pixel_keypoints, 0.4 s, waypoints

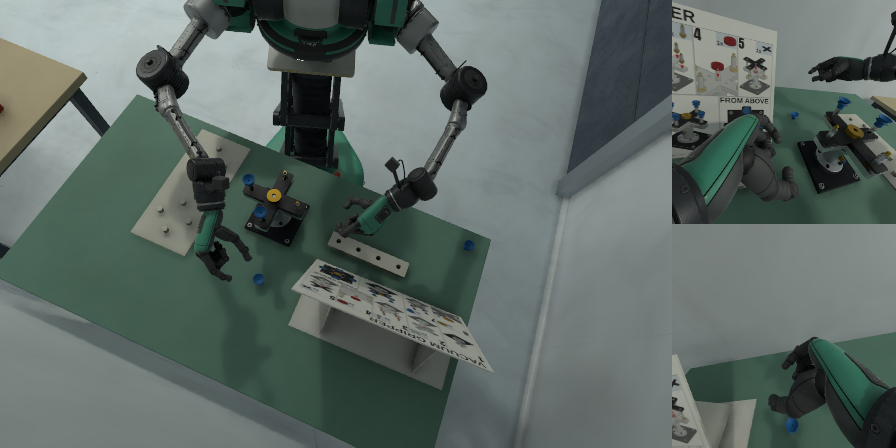R -222 95 835, 58 70 41, -62 71 -34, 28, tips 15 17 125, 15 76 125, 6 44 74, -10 40 66, -22 39 59. L 10 -21 959, -77 -4 64, 36 -85 38, 24, tips 16 -20 107, 17 -74 107, 7 -44 74, -9 -40 66, -21 -39 59. Base. Camera 1004, 8 -37 -92

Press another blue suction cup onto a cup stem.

R371533641414557647405582649t500500500i500500500m500500500r500500499l500500500 L542488500t501501500m500500500r500500499l500500500 B500500500
